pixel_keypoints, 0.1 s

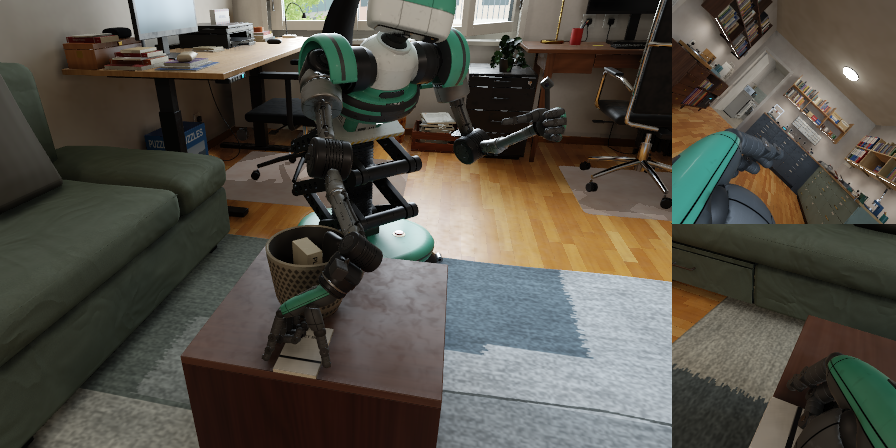R -73 238 828, -6 100 -2, -98 -6 20, 68, tips 15 -11 123, 15 101 125, 7 43 74, -10 41 66, -21 39 59. L 429 -234 1044, -90 16 -41, -43 -12 89, 96, tips 15 12 123, 21 -106 124, 4 -106 125, -13 -107 122, -28 -104 102. Camera 1071, -1 -90 -45

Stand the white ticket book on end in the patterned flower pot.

R463598504484702503434692505t500500501i500504498m500500500r500500500l501500499 L725338500
